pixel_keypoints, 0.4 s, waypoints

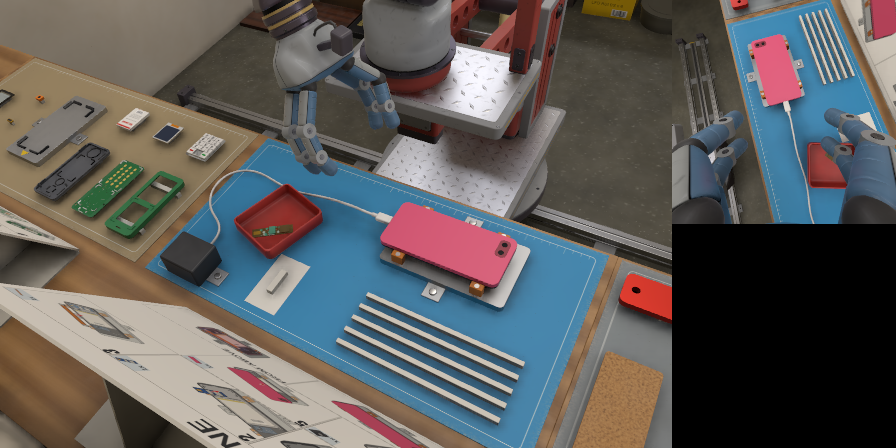R 20 -104 706, 44 81 39, -72 58 -38, 90, tips 18 -53 146, 18 53 147, -18 53 147, -18 -53 147. Camera 1404, -12 -64 -76

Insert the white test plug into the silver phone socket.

done
